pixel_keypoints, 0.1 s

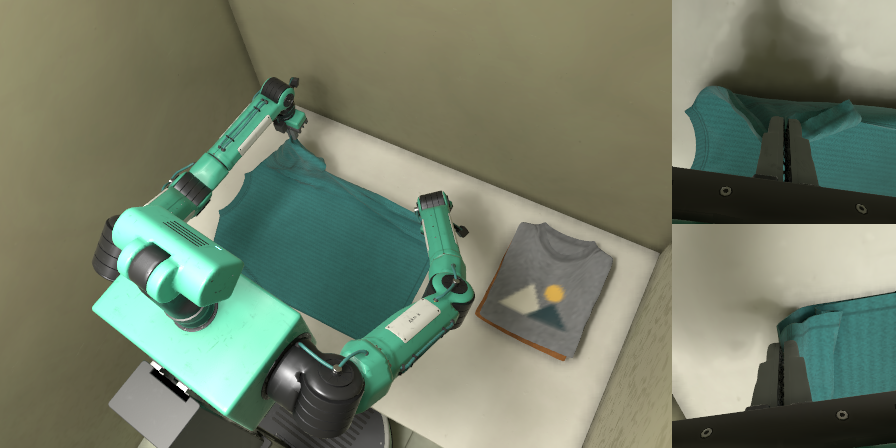R 303 9 1862, 22 27 94, -47 87 -14, 2. L -129 -270 1913, 14 41 90, 86 40 -32, 3. Base. Camera 1792, -13 -43 -89

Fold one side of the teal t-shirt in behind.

R597488498601503498598509498 L443341494455375495451372494
